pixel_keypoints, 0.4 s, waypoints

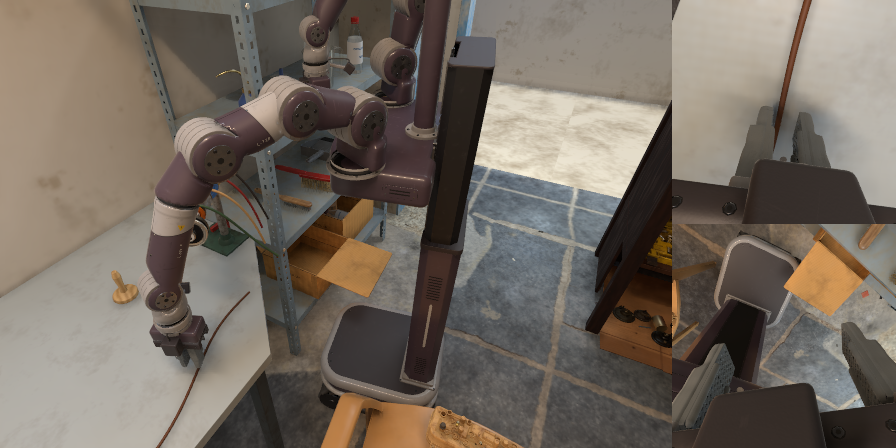R -47 -297 1116, 3 78 62, -29 -59 76, 94. L -311 292 862, 4 78 62, -99 -3 10, 20. Base. Camera 1599, -3 -78 -62

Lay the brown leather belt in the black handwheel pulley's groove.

R480276500 L346658520352707517369709518 B500500500
